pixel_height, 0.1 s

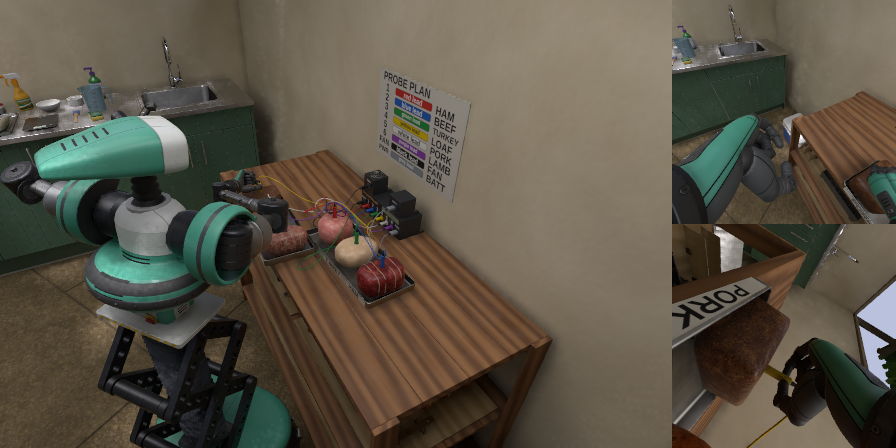R -303 796 1417, 87 22 44, -46 7 89, 0, tips 18 36 105, 19 56 108, 6 46 62, -10 43 56, -22 42 51. L -614 633 1404, 57 81 14, 29 -4 -96, 12, tips 17 -28 107, 17 -66 107, 7 -44 74, -10 -40 66, -21 -39 59. Base. Camera 905, 0 57 82, 100 0 0

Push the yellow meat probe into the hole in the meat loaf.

R262183108499500499499t502517490i504482488m500500500r500500500l500501500 L174147273500500500501t500501500i500500500m500500500r500500500l500500500 B500500500
